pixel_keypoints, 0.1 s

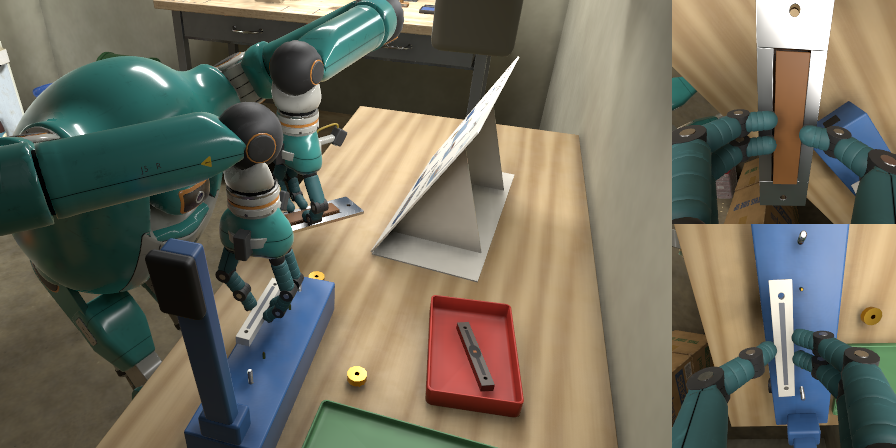R -97 103 719, -2 84 55, 96 17 -22, 13, tips 0 -15 145, 12 15 146, -12 15 147. L -56 -16 880, -1 83 55, 54 47 -70, 18, tips 0 22 130, 12 -14 133, -12 -14 131. Base. Camera 588, 2 -84 -55

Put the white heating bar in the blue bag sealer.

R422503499420615497434620501t500510496i500491497m500492497 L462380500468488506460479494t500489494i500505498m500511493 B500500500
